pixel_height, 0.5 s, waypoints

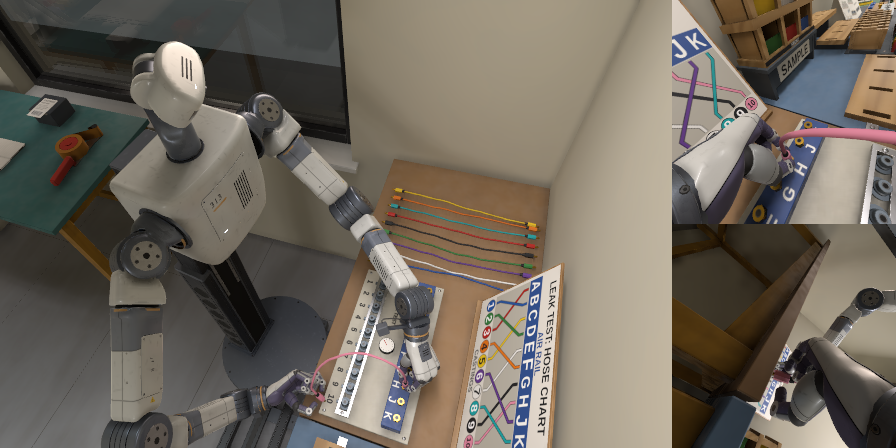R -132 1175 301, 91 -1 -41, 41 0 91, 15, tips 17 26 106, 17 68 108, 6 44 74, -10 40 66, -21 39 60. L 82 1141 323, -34 92 -20, -51 0 86, 1, tips 16 -36 124, 16 -58 126, 7 -45 63, -10 -43 56, -22 -42 51. Base. Camera 1203, -7 81 58, 100 8 0

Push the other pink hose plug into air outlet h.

R321397027500500500490t500506500i500490500m500500500r500500500l500500500 L405382063500500500499t505472488i506529486m500501501r500501500l501500500 B500500500
